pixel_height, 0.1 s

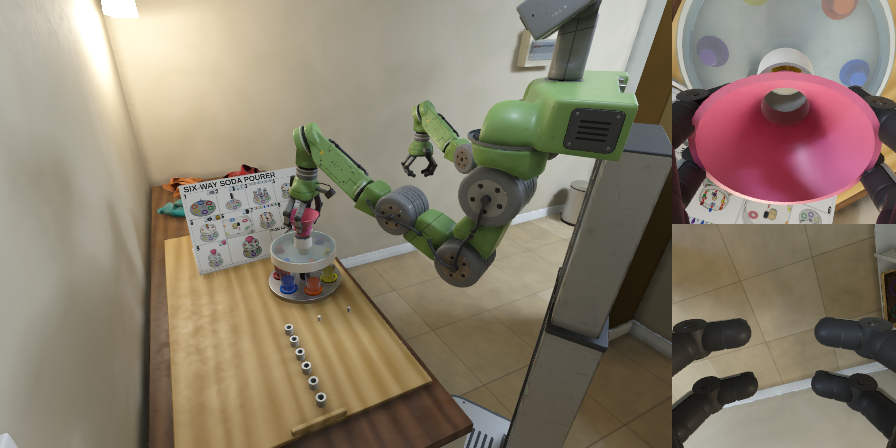R 331 526 1430, 0 100 0, -99 0 -13, 34, tips 19 -25 130, 18 25 130, -18 24 130, -18 -25 130. L -105 495 965, -13 99 8, -49 0 -87, 60, tips 18 43 146, 18 -33 145, -18 -39 145, -18 39 145. Base. Camera 719, -1 46 89, 100 1 0

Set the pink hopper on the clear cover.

R417175193500500500501t500499500i500501500m500500500r500500500 L301222222500500500485t500493499i500508499m500515498r500486498 B500500500
